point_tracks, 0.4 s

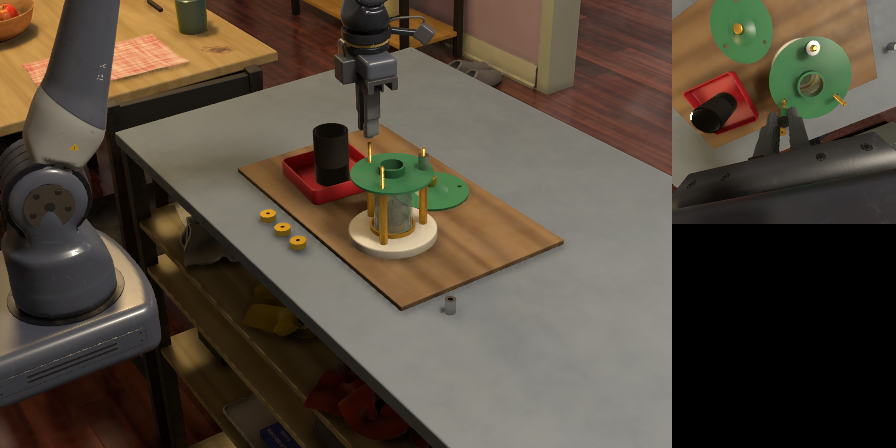R 48 -147 1502, 4 85 52, 37 47 -80, 14. Base. Camera 842, -4 -85 -52
0: (365.7, 47.0, 1.440)
1: (362.8, 119.0, 1.516)
2: (372.0, 128.0, 1.488)
base: (0.000, 0.000, 0.000)

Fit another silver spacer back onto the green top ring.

0: (365.8, 50.0, 1.442)
1: (364.8, 123.6, 1.513)
2: (370.2, 128.9, 1.497)
